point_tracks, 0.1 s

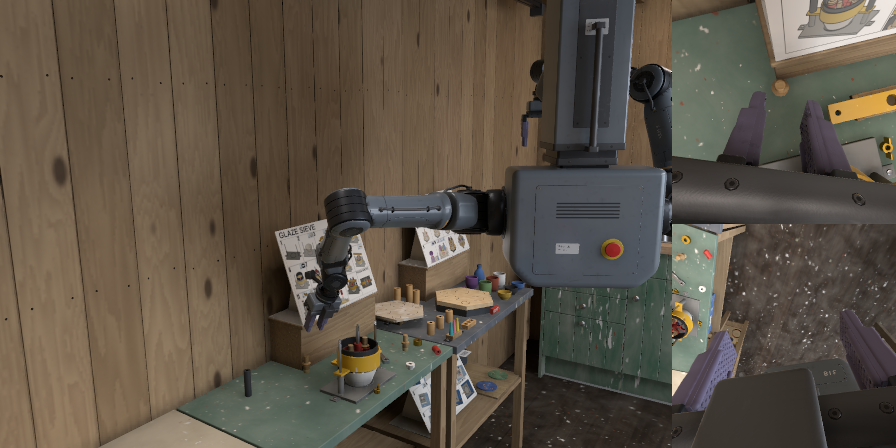R 622 -246 1692, 2 98 18, 99 1 -15, 94. L -66 306 1697, -29 78 55, 86 -4 50, 32. Base. Camera 774, -2 -98 -18
0: (543.4, 100.5, 1.670)
1: (522.0, 141.6, 1.700)
2: (561.5, 140.9, 1.683)
10: (324.2, 296.3, 1.631)
11: (320.7, 323.3, 1.710)
12: (305.4, 325.5, 1.684)
base: (0.000, 0.000, 0.000)

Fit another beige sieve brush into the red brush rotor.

0: (543.4, 100.4, 1.670)
1: (522.0, 141.5, 1.700)
2: (561.5, 140.9, 1.683)
10: (322.3, 308.1, 1.640)
11: (317.2, 331.8, 1.726)
12: (302.8, 335.6, 1.695)
